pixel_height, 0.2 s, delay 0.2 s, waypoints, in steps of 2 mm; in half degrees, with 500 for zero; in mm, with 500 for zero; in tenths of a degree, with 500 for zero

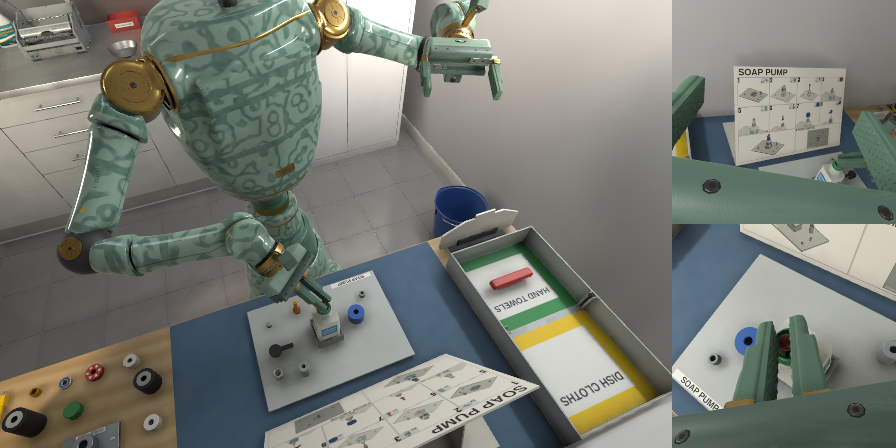R -50 658 342, 68 65 -32, -43 1 -90, 11. L 212 336 581, -9 15 -98, -100 -4 9, 110. Base. Camera 1670, -3 77 64, 100 3 0

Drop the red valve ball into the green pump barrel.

R322300506500501500516 L461089668499500501500 B500500500
